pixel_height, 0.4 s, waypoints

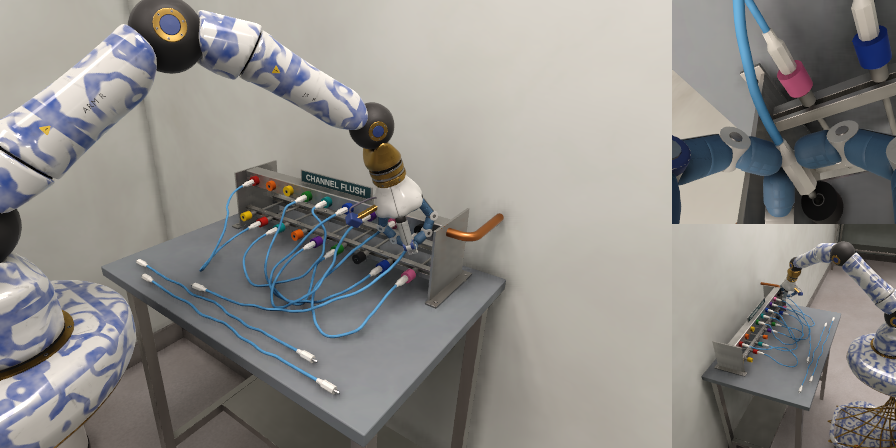R 145 392 774, 35 93 12, 10 -16 98, 9, tips 0 -10 131, 14 8 133, -11 3 131. Base. Camera 511, 0 41 91, 100 0 0

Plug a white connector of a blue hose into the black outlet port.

R415243118499500501491t500503498i490495494m507499496 B500500500
